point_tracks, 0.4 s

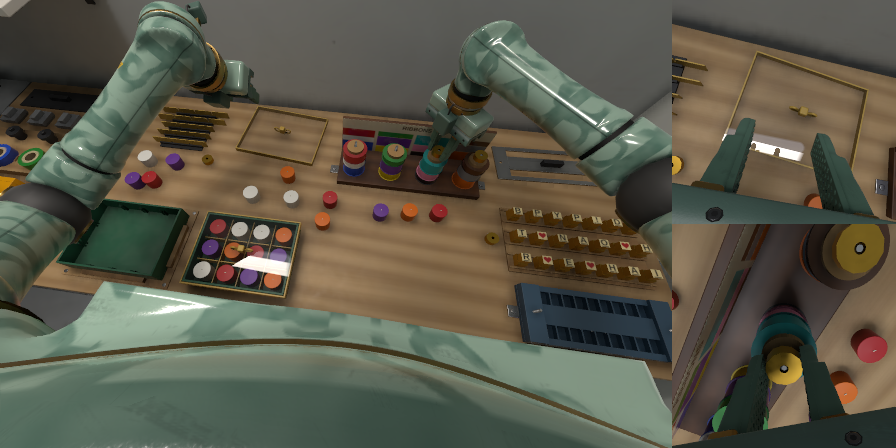R 228 -164 585, -1 44 90, 56 75 -36, 27. L -199 -270 559, 9 -16 98, 99 13 -7, 47. Base. Camera 568, 0 -43 -90
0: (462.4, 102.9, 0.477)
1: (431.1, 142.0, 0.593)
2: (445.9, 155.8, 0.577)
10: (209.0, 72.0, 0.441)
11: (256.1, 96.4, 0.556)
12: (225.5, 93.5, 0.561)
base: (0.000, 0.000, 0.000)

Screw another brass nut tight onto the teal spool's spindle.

0: (461.8, 102.6, 0.478)
1: (439.8, 142.8, 0.593)
2: (436.6, 154.9, 0.578)
10: (209.2, 72.0, 0.441)
11: (256.2, 96.4, 0.557)
12: (225.6, 93.5, 0.562)
